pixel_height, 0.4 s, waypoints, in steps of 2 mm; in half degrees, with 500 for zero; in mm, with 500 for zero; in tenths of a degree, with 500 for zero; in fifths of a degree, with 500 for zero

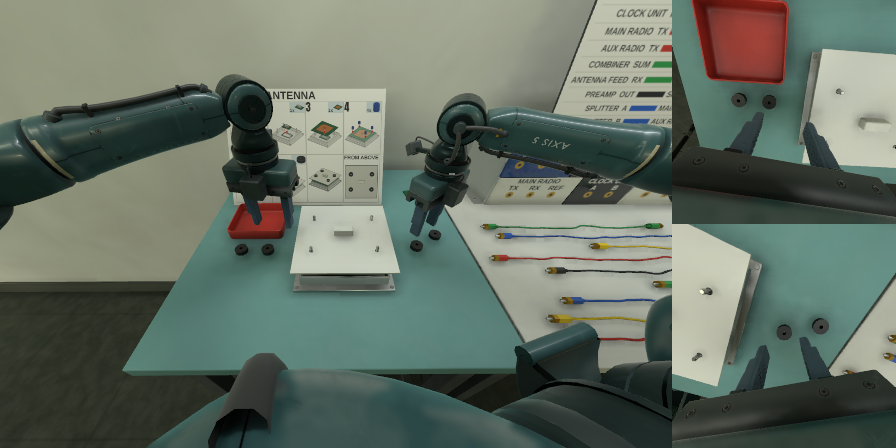R 185 316 350, 0 100 0, 80 0 59, 44. L -125 290 337, 0 100 0, 99 0 -15, 56. Base. Head -16 42. Camera 1192, 0 67 74, 100 0 0

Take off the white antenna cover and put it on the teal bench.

R423223438 L330220450500486500500 B500500500 E501500
